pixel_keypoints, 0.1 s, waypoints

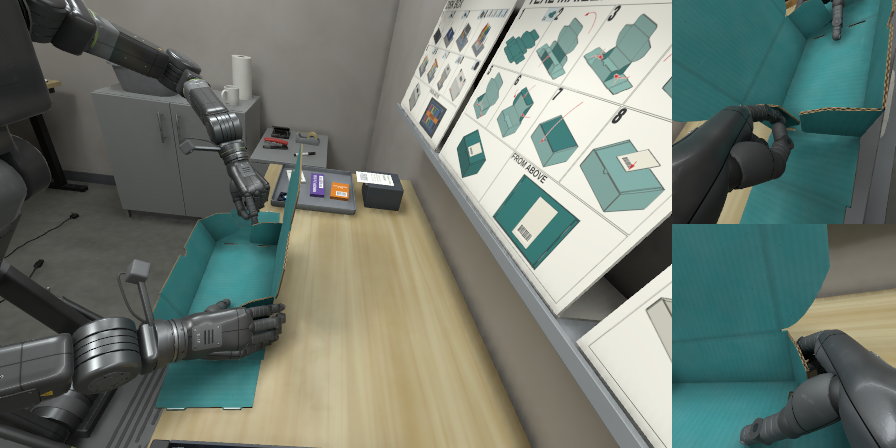R -154 159 573, 16 8 98, 99 -5 -16, 90, tips 30 -5 125, 21 101 125, 4 99 125, -12 95 121, -27 96 107. L -220 -14 781, -8 87 49, -71 -40 58, 0, tips 33 -78 95, 29 -108 121, 6 -40 64, -10 -38 59, -22 -37 55. Base. Camera 1303, 13 -83 -55

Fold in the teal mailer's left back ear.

R380656517388635512442633515t486500500i500499501m500501500r500500500l499500500 L406426449405493458411498462t500499500i500498500m500500500r500500500l500500500 B500500500
